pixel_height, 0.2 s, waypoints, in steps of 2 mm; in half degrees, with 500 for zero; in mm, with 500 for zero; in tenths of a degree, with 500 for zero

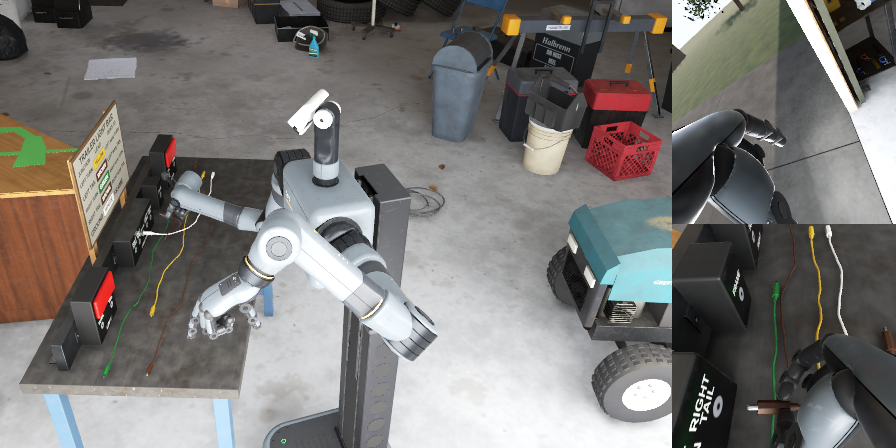R -571 1322 1915, -61 77 -20, 25 43 87, 0, tips 16 33 108, 25 55 109, 6 45 63, -14 43 56. L -178 824 838, 0 100 0, 94 0 34, 71, tips 17 13 122, 29 -105 124, 6 -44 75, -13 -40 67. Base. Camera 2251, 2 57 82, 100 -3 0

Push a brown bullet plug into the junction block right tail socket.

R165221456500505500501t502510495i499492495m500500500r500500500 L223330713500500500500t500500500i500500500m500500500r500500500 B500500500
